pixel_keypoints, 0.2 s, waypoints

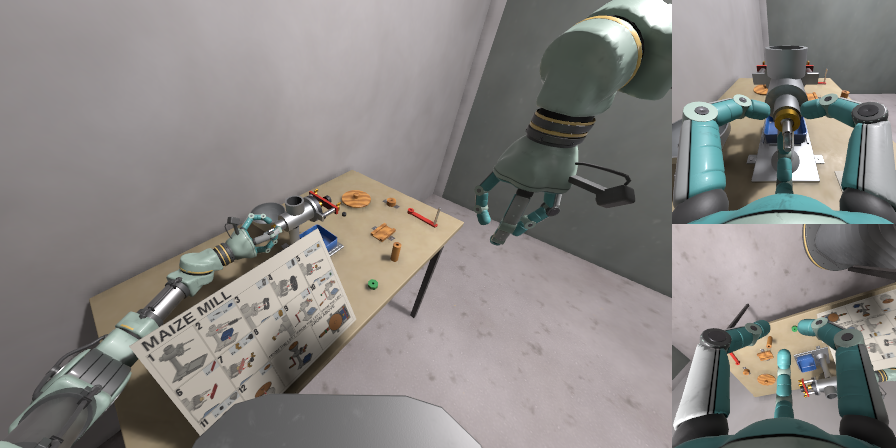R 271 5 412, -1 76 65, -100 -6 6, 38, tips 0 -27 146, 24 13 147, -24 14 146. L -182 9 760, 72 -44 54, 61 2 -79, 37, tips 0 28 132, 23 -12 132, -23 -12 132. Base. Camera 1468, 0 -76 -65

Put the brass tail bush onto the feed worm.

R701403500679505501646502500t500500500i500500500m500500500 L393541477436511473427510484t500503501i502498501m497498501 B500500500
